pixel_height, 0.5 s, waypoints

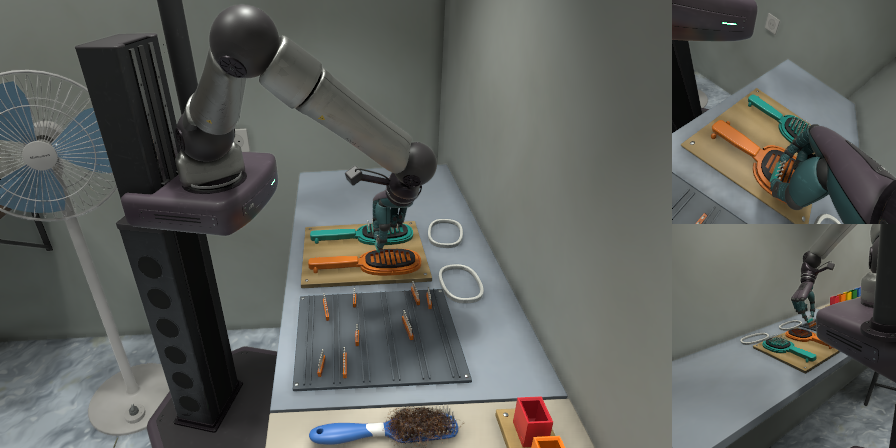R 60 559 909, -16 98 -8, -10 7 99, 14, tips 15 26 124, 15 67 125, 7 43 73, -10 40 64, -22 39 58. Base. Camera 647, -3 49 87, 100 6 0

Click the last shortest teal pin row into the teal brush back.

R399210087496509509497t500501500i500498500m500500500r500500500l500500500 B500501500
